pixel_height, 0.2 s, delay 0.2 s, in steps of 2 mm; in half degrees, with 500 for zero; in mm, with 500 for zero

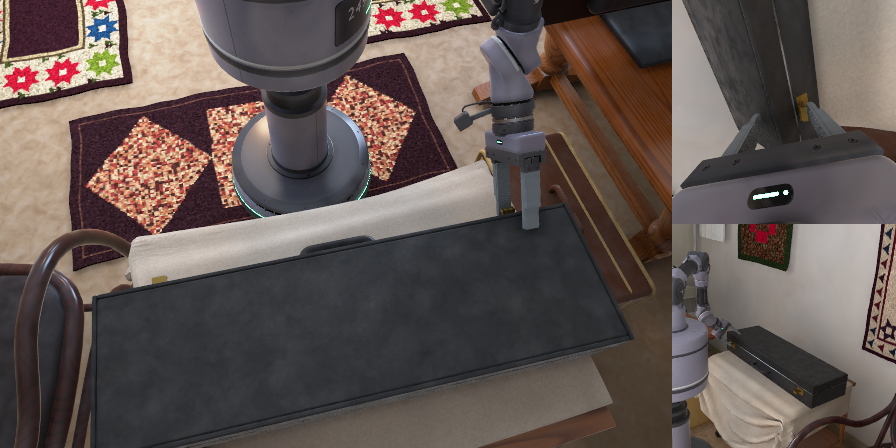R 319 706 371, 16 68 -71, -15 73 67, 76. Camera 1412, 1 90 45, 100 -1 0

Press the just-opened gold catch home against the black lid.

R516214353500500500469
